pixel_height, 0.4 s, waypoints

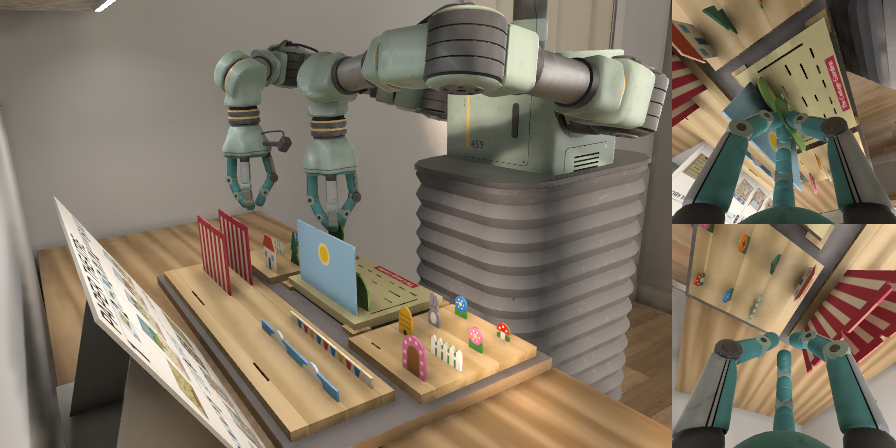R -178 252 1035, 0 100 0, -86 0 -50, 15, tips 0 -15 146, 13 8 147, -13 8 147. L -16 264 897, 0 100 0, 86 0 51, 0, tips 0 10 145, 6 -4 145, -5 -3 145. Base. Camera 408, -1 28 96, 100 4 0

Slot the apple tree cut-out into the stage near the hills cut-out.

R251200156500500501499t500500499i500500500m500499499 L333226136500500501508t500485491i481511486m518511486 B500501500
